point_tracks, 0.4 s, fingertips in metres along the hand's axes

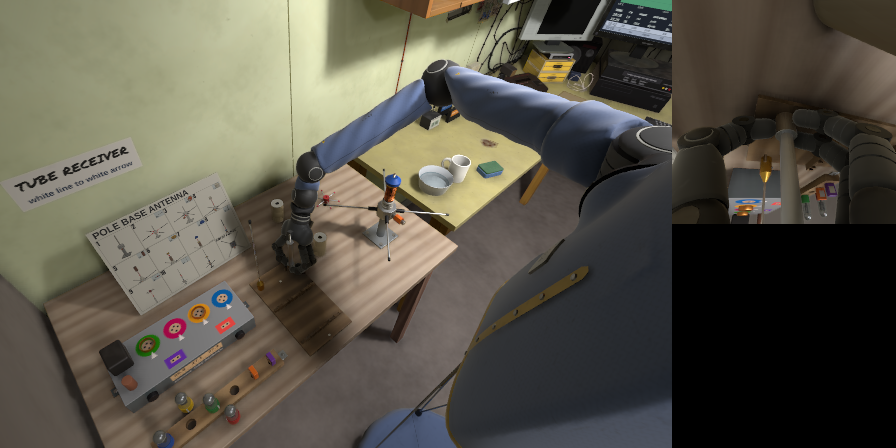R -152 144 1207, -22 88 43, 83 40 -38, 17, tips 0 -20 157, 15 19 159, -15 20 159. Base. Camera 1837, 6 -67 -74
0: (295.5, 235.4, 1.155)
1: (284.9, 264.0, 1.214)
2: (293.6, 268.9, 1.200)
3 thumb: (0.000, -0.020, 0.157)
4 index: (0.015, 0.019, 0.159)
5 middle: (-0.015, 0.020, 0.159)
base: (0.000, 0.000, 0.000)

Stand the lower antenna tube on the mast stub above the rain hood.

0: (295.9, 234.1, 1.152)
1: (287.1, 263.9, 1.207)
2: (292.1, 266.7, 1.199)
3 thumb: (0.000, -0.014, 0.155)
4 index: (0.015, 0.015, 0.159)
5 middle: (-0.015, 0.014, 0.157)
